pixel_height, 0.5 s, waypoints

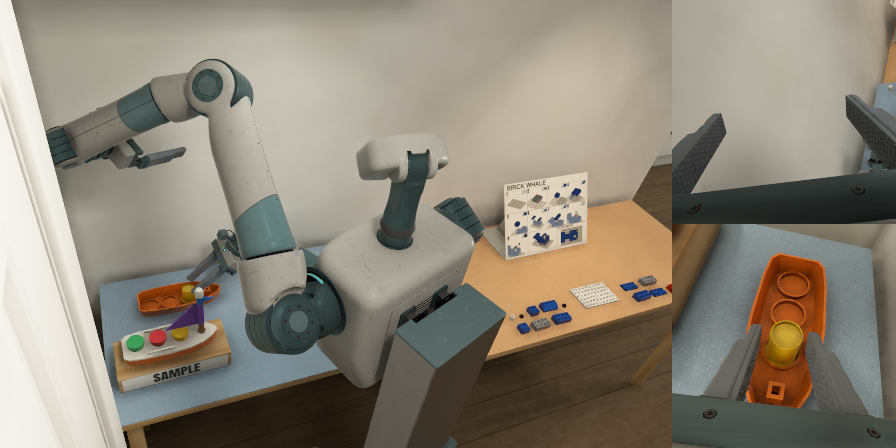R -303 1244 1176, -68 67 -31, -42 -1 91, 48. L -338 677 1121, 49 27 83, 72 41 -56, 128. Camera 1317, 7 63 77, 99 -11 0

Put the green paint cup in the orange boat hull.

R260288088500522500510 L161130640500500500500
